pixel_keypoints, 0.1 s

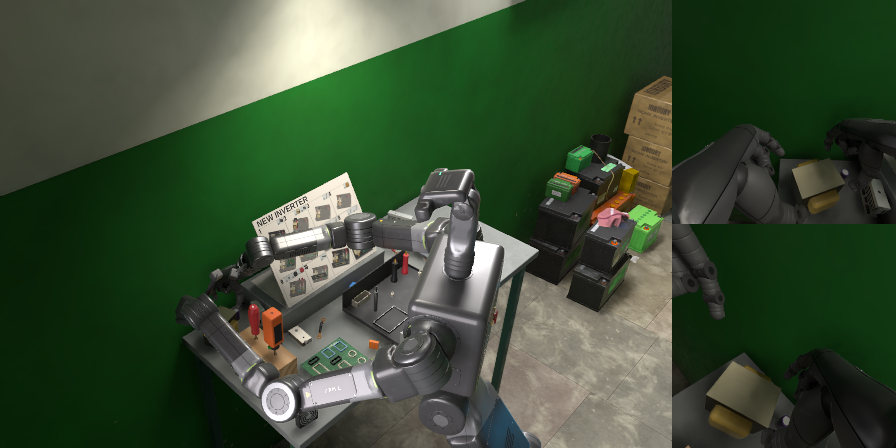R -327 231 1868, -7 89 46, -89 -26 37, 46, tips 15 5 124, 15 88 125, 6 44 74, -10 40 66, -21 39 59. L -363 245 1732, 27 36 89, 89 25 -37, 46, tips 15 -5 124, 15 -88 126, 6 -43 74, -10 -40 66, -21 -39 60. Base. Camera 1375, -1 -82 -57

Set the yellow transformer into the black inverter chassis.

R390562500t500500500i500500500m500500500l500499500 L350625524380642525364633522t500500500i501500500m500500500r500500499l500500500 B500500500
